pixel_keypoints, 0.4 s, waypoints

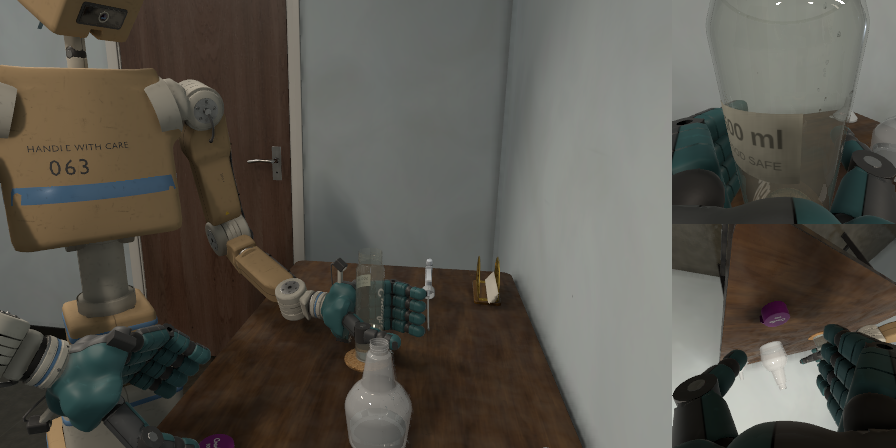R -224 261 709, 67 48 57, -29 -53 79, 109, tips 0 -69 180, 43 66 184, 14 66 184, -14 66 184, -43 66 184. L 138 201 1000, 88 11 -45, -47 22 -86, 118, tips 0 83 180, 43 -61 184, 14 -61 184, -14 -61 184, -43 -61 184. Camera 547, -1 -97 -25

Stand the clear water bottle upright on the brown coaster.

R267731500346830497343715502t500500500i500500500m500500500r500500500l500500500 L506626506544664504570623509t500499500i500500500m500500500r500500500l500500500
